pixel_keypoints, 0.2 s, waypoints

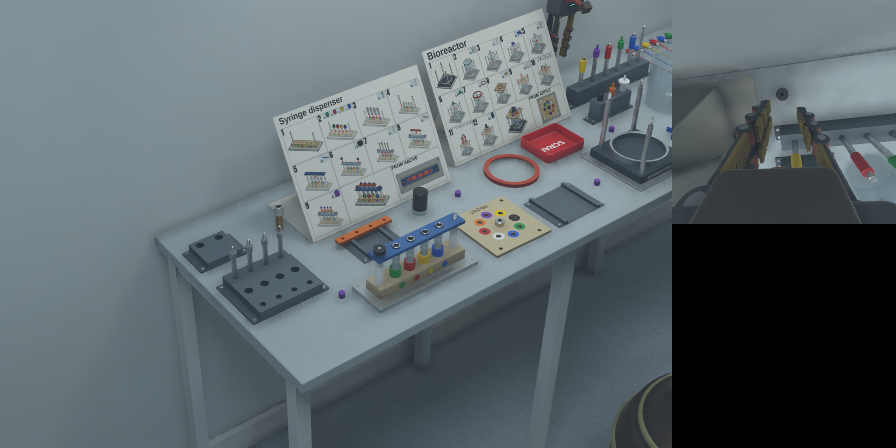R 612 -479 2896, -3 80 60, 85 -29 43, 38. Base. Camera 1460, -1 -81 -59

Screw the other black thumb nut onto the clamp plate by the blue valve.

R720201511706264510721256511 B500500500
